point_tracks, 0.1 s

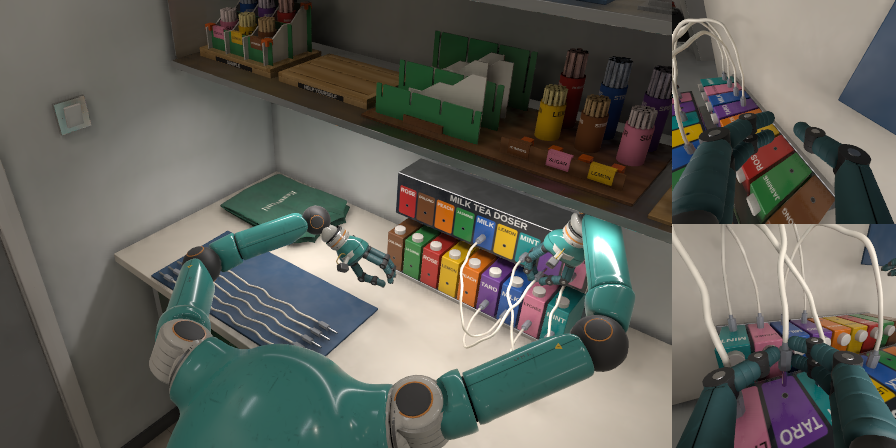R 461 120 1367, -26 62 74, -75 -61 26, 8, tips 0 -12 144, 12 12 145, -12 14 146. L 125 140 1537, 75 64 17, -57 48 67, 20, tips 0 19 145, 12 -18 146, -12 -18 147. Base. Camera 1060, 0 -83 -55
0: (566.6, 244.2, 1.278)
1: (543.1, 279.7, 1.363)
2: (532.8, 271.8, 1.370)
3: (0.000, -0.012, 0.144)
4: (0.012, 0.012, 0.145)
5: (-0.012, 0.014, 0.146)
10: (349.2, 248.2, 1.516)
11: (379.2, 281.2, 1.550)
12: (389.0, 274.6, 1.523)
13: (0.000, 0.019, 0.145)
14: (0.012, -0.018, 0.146)
15: (-0.012, -0.018, 0.147)
base: (0.000, 0.000, 0.000)

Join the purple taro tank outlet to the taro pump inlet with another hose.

0: (567.8, 243.3, 1.279)
1: (542.8, 277.7, 1.365)
2: (535.4, 272.1, 1.370)
3: (0.000, 0.010, 0.132)
4: (0.012, -0.005, 0.137)
5: (-0.012, -0.006, 0.137)
10: (349.2, 248.2, 1.516)
11: (379.2, 281.3, 1.550)
12: (389.1, 274.6, 1.523)
13: (0.000, 0.020, 0.146)
15: (-0.012, -0.018, 0.146)
